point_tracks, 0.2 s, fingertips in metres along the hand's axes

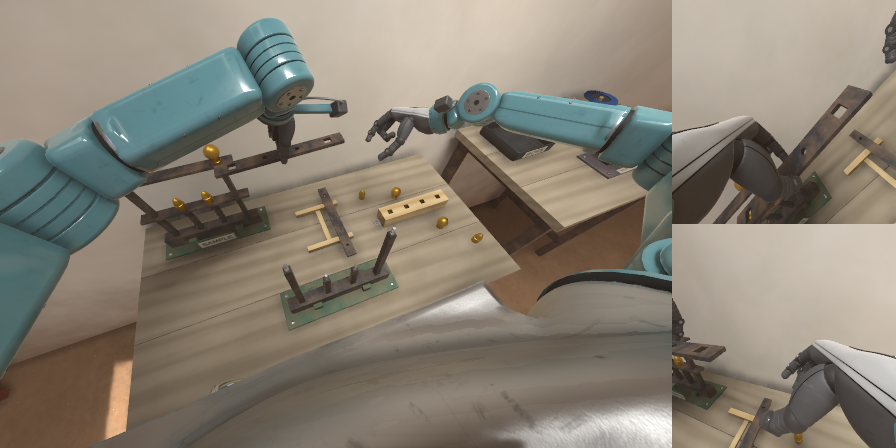R 101 -195 561, -66 59 47, -35 -79 50, 37, tips 15 11 124, 15 82 125, 6 44 74. L -115 -154 475, -13 57 81, 34 79 -51, 13, tips 15 -27 124, 15 -66 125, 6 -45 63. Base. Head -21 57. Camera 634, 0 -54 -84
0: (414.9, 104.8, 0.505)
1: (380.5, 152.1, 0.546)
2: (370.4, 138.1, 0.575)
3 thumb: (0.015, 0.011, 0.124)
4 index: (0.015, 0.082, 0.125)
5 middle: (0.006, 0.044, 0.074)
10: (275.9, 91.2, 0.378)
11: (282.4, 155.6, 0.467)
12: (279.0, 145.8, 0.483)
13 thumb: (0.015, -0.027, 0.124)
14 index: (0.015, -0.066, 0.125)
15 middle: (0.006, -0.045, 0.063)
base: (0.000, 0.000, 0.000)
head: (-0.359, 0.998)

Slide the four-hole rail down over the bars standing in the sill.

0: (414.9, 105.0, 0.505)
1: (380.5, 152.3, 0.546)
2: (370.4, 138.2, 0.575)
3 thumb: (0.015, 0.012, 0.124)
4 index: (0.016, 0.082, 0.126)
5 middle: (0.006, 0.043, 0.074)
10: (274.9, 89.3, 0.376)
11: (281.0, 152.4, 0.467)
12: (278.9, 146.5, 0.478)
13 thumb: (0.018, -0.050, 0.117)
14 index: (0.018, -0.044, 0.117)
head: (-0.357, 0.998)
